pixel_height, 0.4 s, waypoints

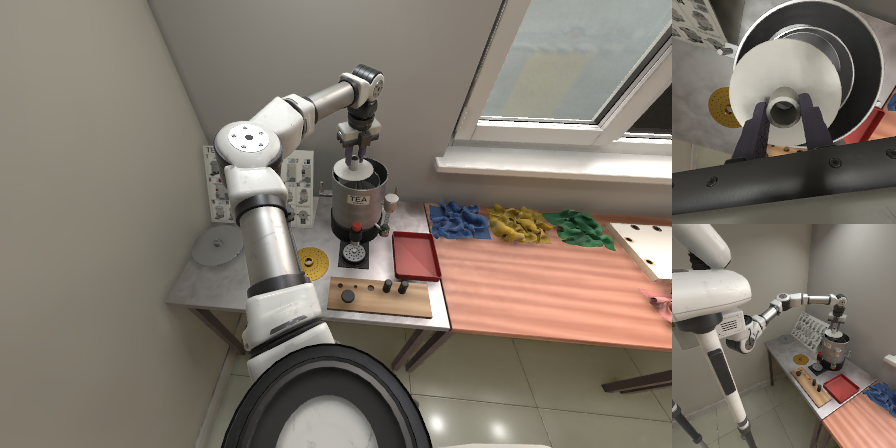R 56 422 644, -6 99 12, 90 0 43, 31. Base. Camera 743, 0 74 67, 100 0 0

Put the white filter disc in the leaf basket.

R360161303501501500496 B500500500
